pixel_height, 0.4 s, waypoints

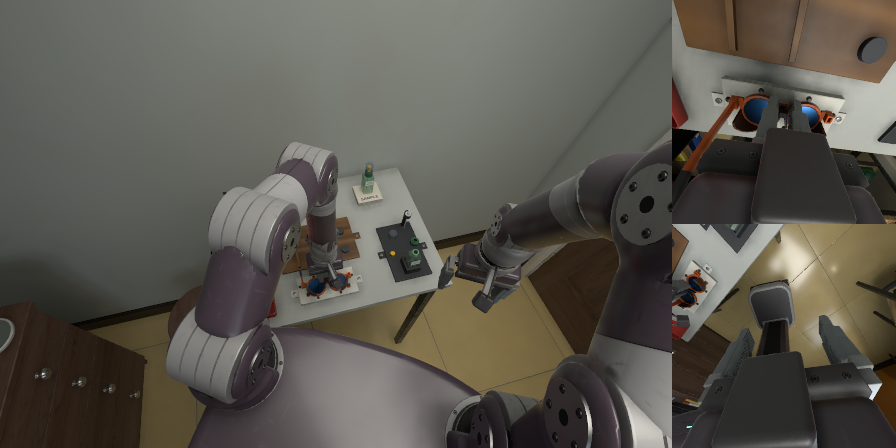R 267 621 254, 0 100 0, 96 0 -29, 94. L -32 897 406, 0 100 1, 97 0 24, 20. Base. Camera 933, 0 84 55, 100 0 0

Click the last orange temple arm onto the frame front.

R468287312 L325269056500498499500 B500500500
